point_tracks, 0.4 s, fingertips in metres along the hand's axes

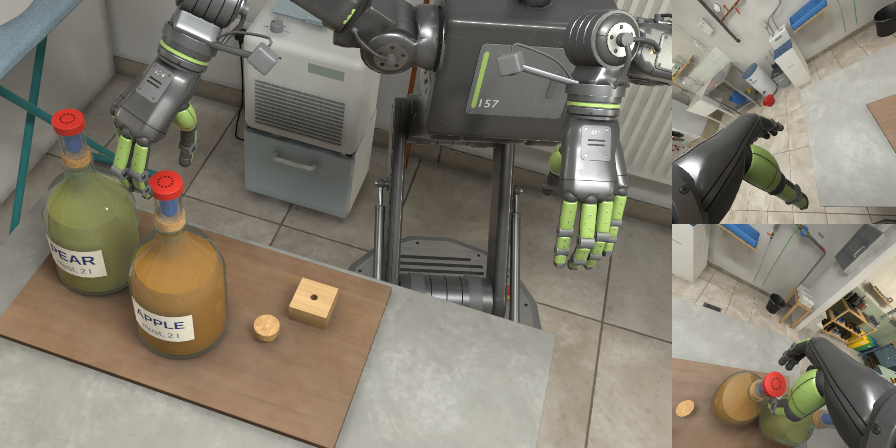R -210 -64 966, -7 67 74, -65 53 -54, 52, tips 15 13 124, 24 80 126, 7 80 126, -10 40 66, -22 39 59. L 271 -2 974, -7 66 75, 1 -75 66, 96, tips 15 12 123, 21 -106 124, 4 -106 125, -13 -107 122, -28 -104 102. Camera 1033, 7 -66 -75
0: (152.8, 92.9, 0.877)
1: (184.8, 156.1, 0.986)
2: (139.6, 185.6, 0.947)
3 thumb: (0.015, 0.013, 0.124)
4 index: (0.024, 0.080, 0.126)
5 middle: (0.007, 0.080, 0.126)
6 ring: (-0.010, 0.040, 0.066)
7 little: (-0.022, 0.039, 0.059)
10: (585.7, 150.0, 0.884)
11: (547.9, 187.3, 1.012)
12: (564.7, 258.2, 0.935)
13 thumb: (0.015, 0.012, 0.123)
14 index: (0.021, -0.106, 0.124)
15 middle: (0.004, -0.106, 0.125)
16 ring: (-0.013, -0.107, 0.122)
17 little: (-0.028, -0.104, 0.102)

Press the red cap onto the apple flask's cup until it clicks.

0: (153.5, 102.6, 0.889)
1: (185.4, 164.1, 0.997)
2: (140.3, 193.4, 0.958)
3 thumb: (0.015, 0.013, 0.125)
4 index: (0.024, 0.081, 0.126)
6 ring: (-0.010, 0.041, 0.066)
7 little: (-0.021, 0.039, 0.059)
10: (585.7, 150.0, 0.884)
11: (547.9, 187.4, 1.012)
12: (564.6, 258.2, 0.935)
